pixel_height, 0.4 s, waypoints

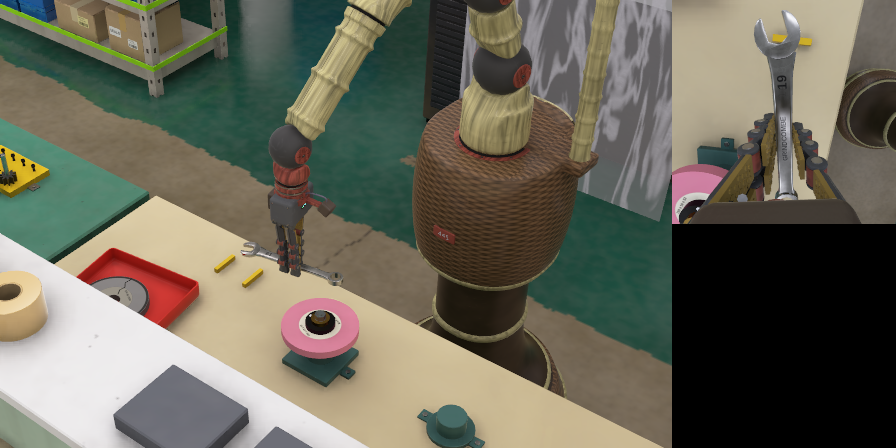R -84 1322 1551, 0 100 -2, 46 2 89, 18. Camera 1431, 0 62 79, 100 0 0

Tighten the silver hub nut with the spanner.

R249256064501519501482
